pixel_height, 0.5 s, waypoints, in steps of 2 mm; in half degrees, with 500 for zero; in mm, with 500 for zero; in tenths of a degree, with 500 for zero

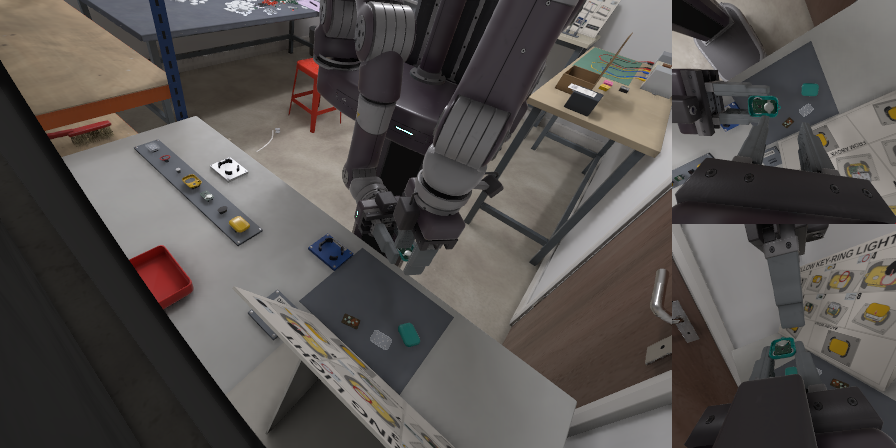R 183 436 365, 31 0 -95, -95 0 -31, 32. L 173 390 323, 1 100 2, 16 2 -99, 42. Base. Camera 1414, 10 72 69, 99 -14 0

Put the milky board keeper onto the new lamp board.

R402252489500500500468 L398300484500539501500 B500500500
